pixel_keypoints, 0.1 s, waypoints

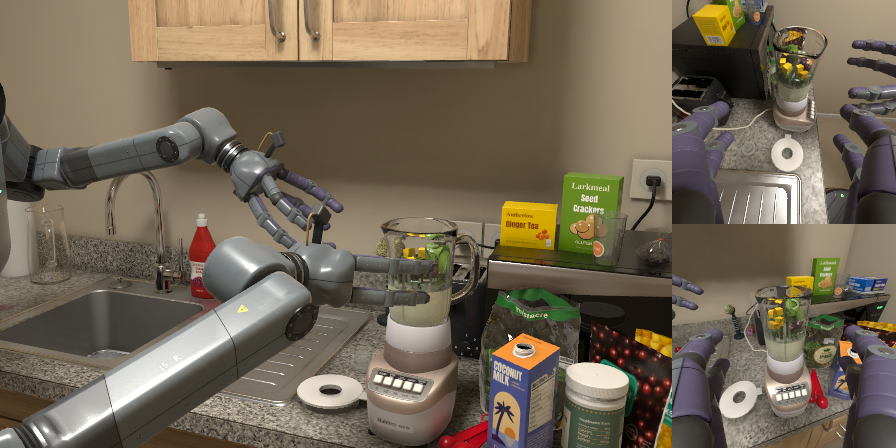R 53 71 1005, 61 3 79, 78 13 -61, 151, tips 22 -87 176, 22 87 176, -22 87 176, -22 -87 176. L -40 -1 1195, 77 63 -13, -32 20 -92, 141, tips 22 81 176, 22 -80 176, -22 -80 176, -22 80 176. Camera 594, 0 -97 -22

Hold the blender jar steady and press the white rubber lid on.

R484572500t500500500i500500500m500500500r500500500 L426497506460580507491544511t500500501i500500500m500500500r500500500
